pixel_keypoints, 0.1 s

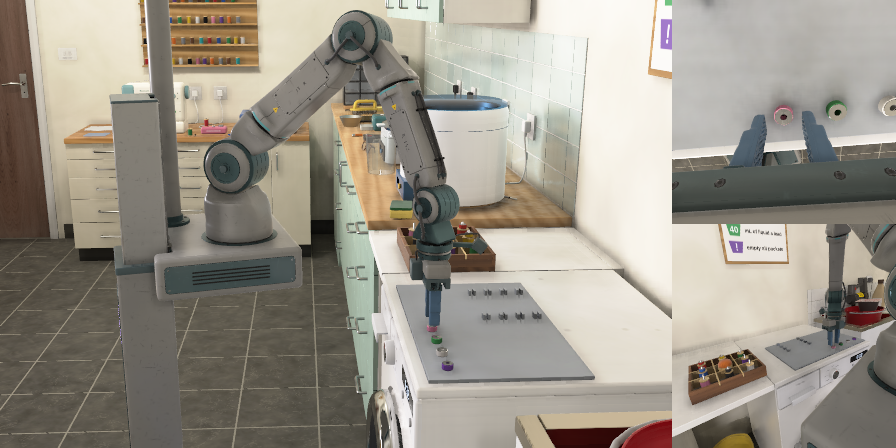R 189 178 1540, 0 96 27, 4 26 -96, 35. Base. Camera 624, 0 -96 -27

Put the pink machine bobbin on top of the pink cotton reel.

R596558503 B500500500
